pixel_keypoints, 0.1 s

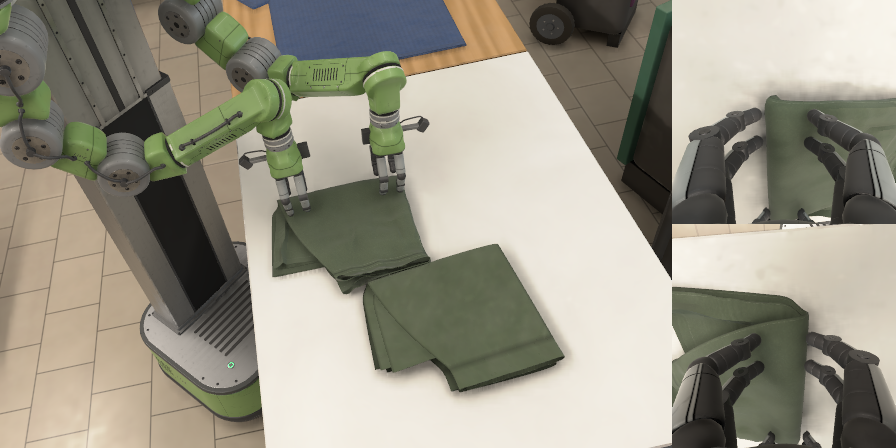R -85 -55 1428, 19 71 68, -15 -66 74, 49, tips 18 -33 147, 18 33 146, -18 32 146, -18 -33 146. L 113 -99 1434, 10 73 68, 15 66 -73, 50, tips 19 33 147, 18 -33 147, -18 -33 147, -18 33 147. Base. Camera 1064, -13 -65 -75

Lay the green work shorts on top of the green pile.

R448400506463481504459449507t500500500i500500500m500500500r500500500 L548367505554451503548420506t500501500i500500500m500500500r500500500 B500500500
